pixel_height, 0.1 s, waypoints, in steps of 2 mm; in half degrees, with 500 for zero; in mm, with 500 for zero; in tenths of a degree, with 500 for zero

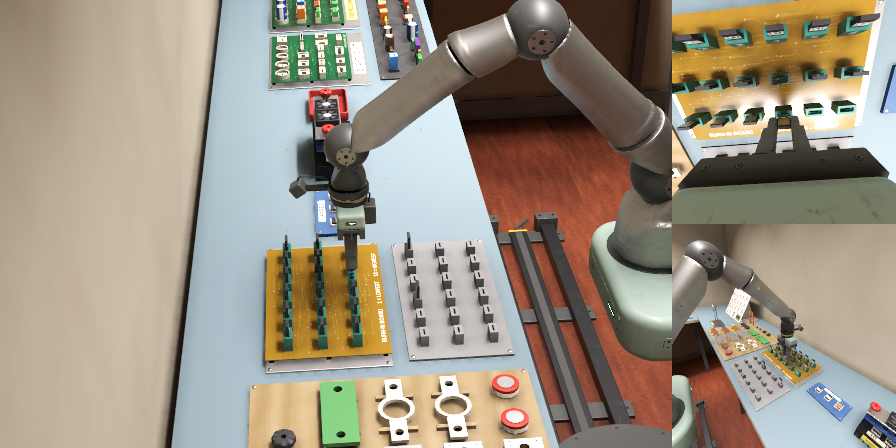R -16 1105 1642, 0 100 0, -4 0 100, 19. Base. Camera 1984, -2 53 85, 100 4 0

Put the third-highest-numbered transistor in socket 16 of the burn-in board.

R351262433500500500481 B500500500
